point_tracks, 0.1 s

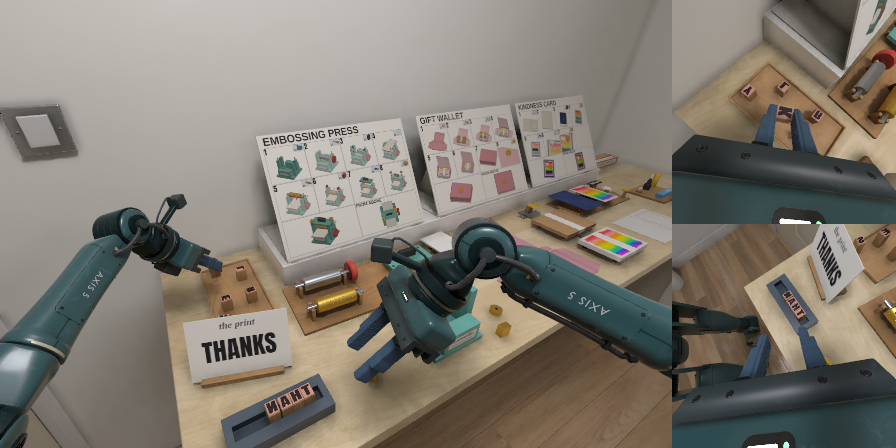R 34 175 431, -63 72 29, -14 -48 86, 40. L -267 83 696, 34 36 87, 86 26 -44, 21. Base. Camera 517, 0 -87 -49
0: (425.3, 296.2, 0.396)
1: (365.7, 375.1, 0.405)
2: (356.1, 337.3, 0.457)
10: (165.9, 245.2, 0.592)
11: (216.9, 264.9, 0.688)
12: (203.7, 258.9, 0.705)
base: (0.000, 0.000, 0.000)

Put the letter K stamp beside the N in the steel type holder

10: (159.3, 233.7, 0.553)
11: (214.3, 256.7, 0.647)
12: (204.2, 251.5, 0.663)
